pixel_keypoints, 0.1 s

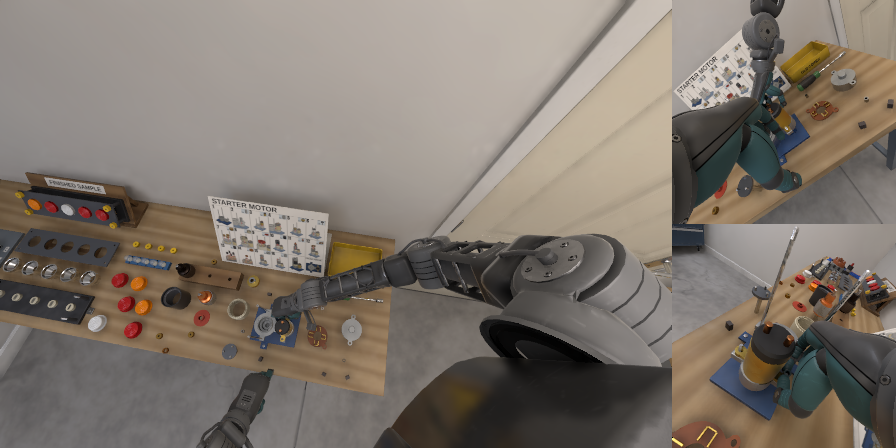R -170 325 908, 0 57 82, -100 -3 2, 1, tips 18 35 106, 19 56 108, 7 44 63, -10 42 56. L -196 458 728, 0 43 90, -24 88 -41, 36, tips 15 -12 124, 16 -82 126, 6 -43 74, -10 -40 66. Base. Camera 1027, 0 -43 -90

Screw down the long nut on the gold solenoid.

R445622500456637500447637500t500498500i501505500m500500503r500499503 L417753500426762498434723502t500500500i500500500m500500500r500500500 B500500500
